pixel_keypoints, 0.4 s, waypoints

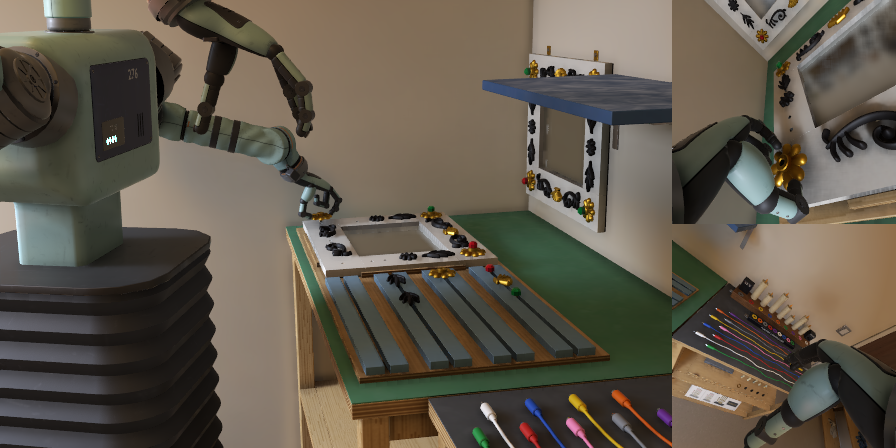R -78 -93 789, 3 97 25, 98 2 -21, 81, tips 13 -10 103, 18 89 104, 3 90 105. L -35 -14 1914, 4 96 26, -86 17 -48, 28, tips 12 -12 91, 14 -68 92, 5 -38 52. Base. Camera 495, -3 -97 -24

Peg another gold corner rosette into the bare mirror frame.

R408151500 L481414501477494502490491499t501493498i501510497m500500500 B500500500
